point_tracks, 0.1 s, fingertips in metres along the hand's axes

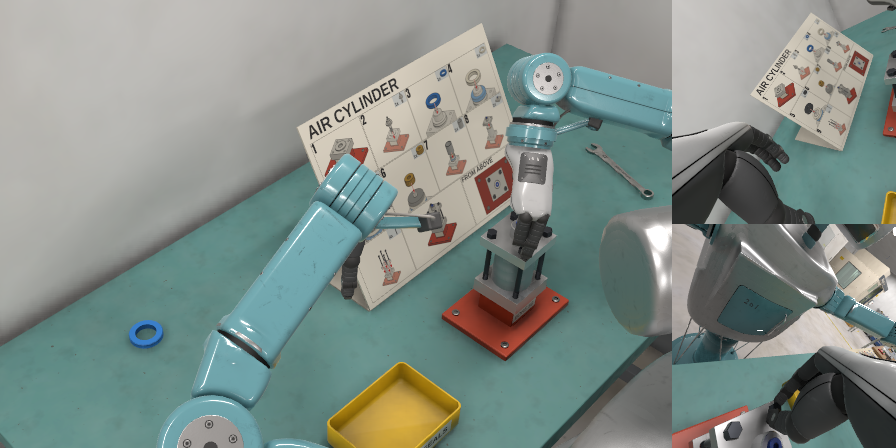R 257 29 1235, -1 75 66, -18 65 -74, 0, tips 16 36 123, 16 59 125, 7 45 63. L 4 51 1117, 0 75 66, 27 64 -72, 63, tips 15 -8 125, 21 -86 126, 4 -86 126. Base. Camera 1005, 0 -75 -66
0: (538.8, 174.6, 1.155)
1: (524.6, 239.1, 1.242)
2: (524.2, 249.1, 1.227)
3 thumb: (0.016, 0.036, 0.123)
4 index: (0.016, 0.059, 0.125)
5 middle: (0.007, 0.045, 0.063)
10: (338.4, 188.8, 1.037)
11: (347.3, 288.1, 1.086)
12: (328.9, 242.5, 1.147)
13 thumb: (0.015, -0.008, 0.125)
14 index: (0.021, -0.086, 0.126)
15 middle: (0.004, -0.086, 0.126)
base: (0.000, 0.000, 0.000)

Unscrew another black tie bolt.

0: (538.7, 174.5, 1.157)
1: (522.6, 239.2, 1.243)
2: (527.4, 249.1, 1.228)
3 thumb: (0.016, 0.043, 0.121)
4 index: (0.017, 0.048, 0.121)
10: (338.7, 188.9, 1.037)
11: (347.6, 288.3, 1.086)
12: (329.2, 242.6, 1.147)
13 thumb: (0.015, -0.007, 0.125)
15 middle: (0.004, -0.085, 0.125)
